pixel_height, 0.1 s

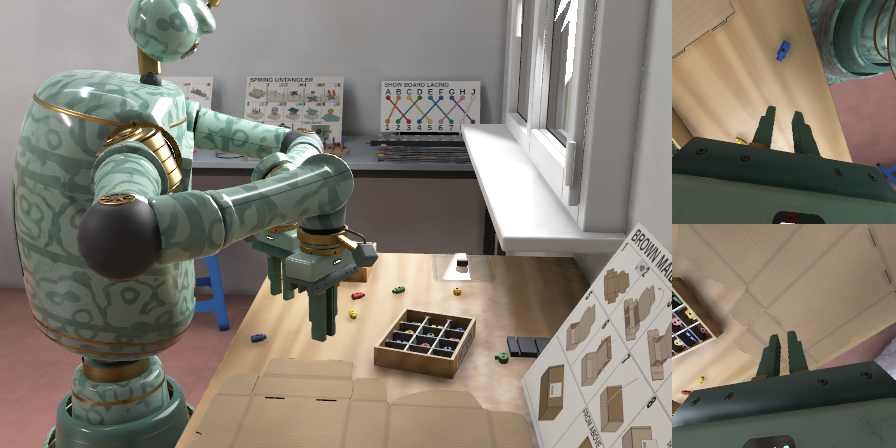R -23 446 962, 0 100 0, -56 0 -83, 12. L -103 504 1256, 0 100 0, -70 0 71, 24. Base. Camera 574, 0 29 96, 100 1 0

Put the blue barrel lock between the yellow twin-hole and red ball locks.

R322328128 L281289070 B493508438
